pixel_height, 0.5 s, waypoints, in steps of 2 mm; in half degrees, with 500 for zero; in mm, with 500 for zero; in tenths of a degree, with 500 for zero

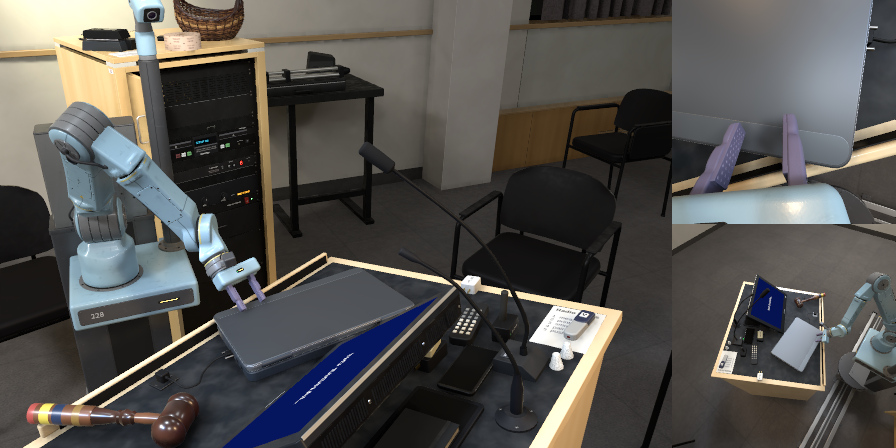R -206 704 1069, 53 67 -52, -72 3 -70, 43. Base. Camera 1645, 0 43 90, 100 0 0

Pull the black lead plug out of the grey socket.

R188314492495488497500 B500500500
